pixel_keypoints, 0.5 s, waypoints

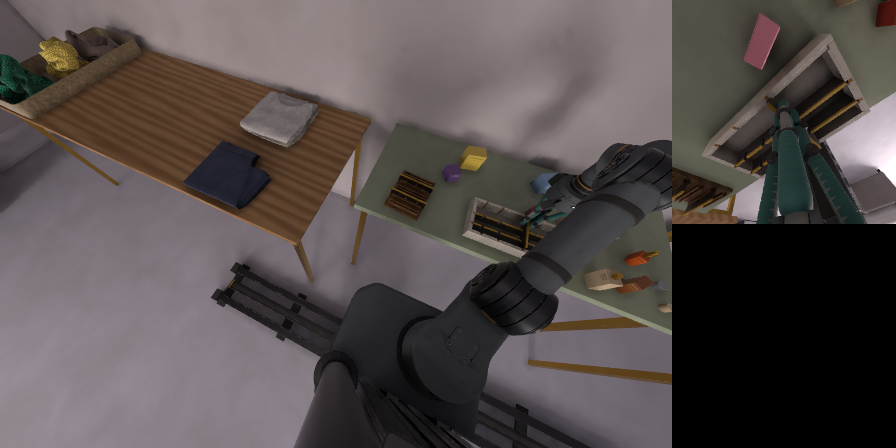R 680 -3 793, -2 49 87, 90 38 -20, 11. Base. Camera 753, 0 -46 -89

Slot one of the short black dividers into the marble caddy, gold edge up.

R714474519683499517689503520 B500500500
